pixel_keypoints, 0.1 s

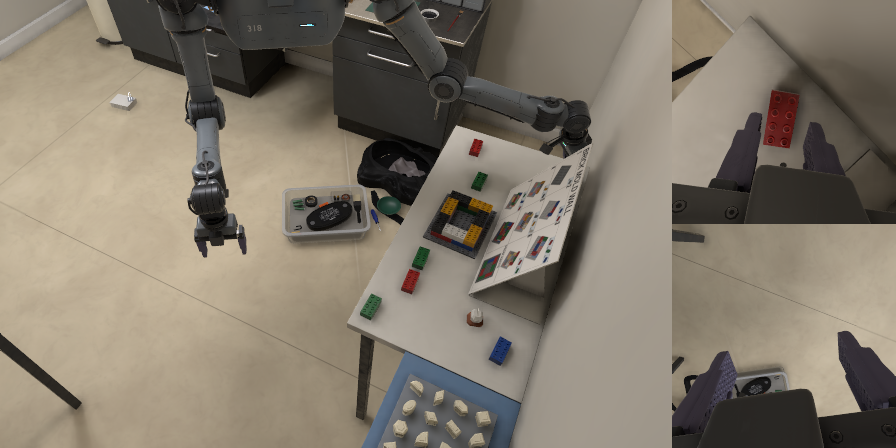R -301 69 1369, 1 62 79, -100 8 -5, 94. L 720 -177 1554, 30 56 77, 12 78 -62, 40. Base. Camera 1193, -1 -62 -79

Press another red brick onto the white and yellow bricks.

L738376507736428509728407508 B500500500
